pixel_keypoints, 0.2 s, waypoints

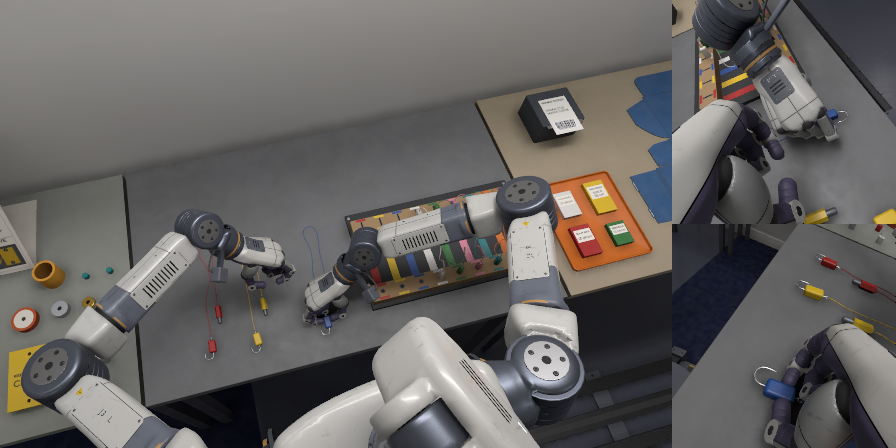R -21 223 1166, 8 72 69, -97 21 -11, 4, tips 18 33 106, 18 59 108, 7 44 68, -10 40 61, -21 40 55. L -138 131 1088, 5 70 71, -96 23 -16, 9, tips 17 -30 106, 17 -65 108, 7 -43 74, -10 -40 66, -21 -39 60. Base. Camera 1936, 0 -45 -89

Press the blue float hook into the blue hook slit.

R485594499494642499486645500t500502499i500497499m500500498r500500499l500500498 L426534500427594500442586501t499501500i500500500m500500500r500500499l500500500 B500500500
